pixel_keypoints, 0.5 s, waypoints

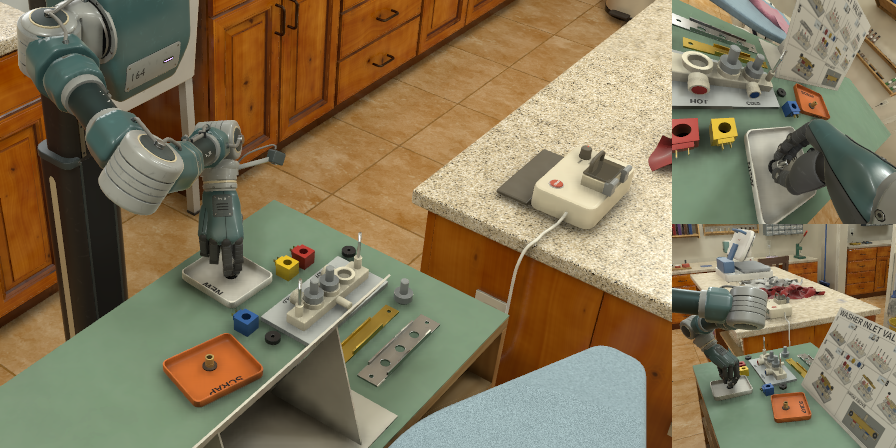R -186 72 1846, -5 80 60, 14 60 -79, 9, tips 15 33 125, 24 56 126, 6 56 126, -9 40 66, -21 39 60. Base. Camera 2045, 5 -80 -59

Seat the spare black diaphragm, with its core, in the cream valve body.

R394470496395547494396557498t501507499i500495499m500499498r500500495l501500496 B500500500
